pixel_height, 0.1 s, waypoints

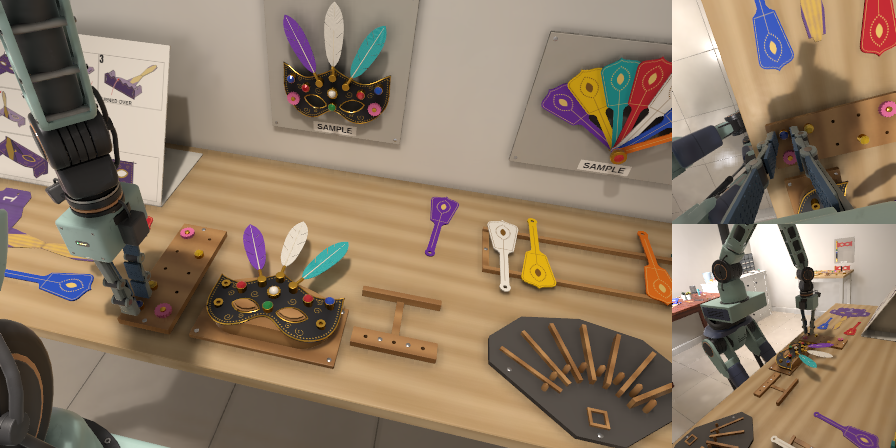R -291 573 462, 0 100 -1, 23 1 97, 23. Camera 615, 2 67 74, 100 -3 0

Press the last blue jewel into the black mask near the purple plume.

R134296035500501499500
